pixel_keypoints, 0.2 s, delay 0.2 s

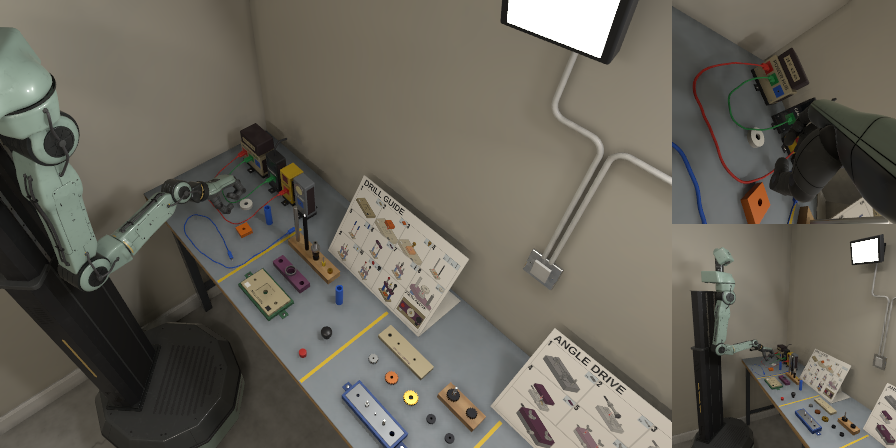R -342 -72 1738, 45 56 70, 40 -82 40, 13, tips 22 34 129, 23 79 130, 8 52 89, -13 48 80. Base. Camera 1379, 0 -64 -77

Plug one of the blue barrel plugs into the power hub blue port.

R382461485393510472404500473t500500500i500500500m500500500r500500499 B500500500
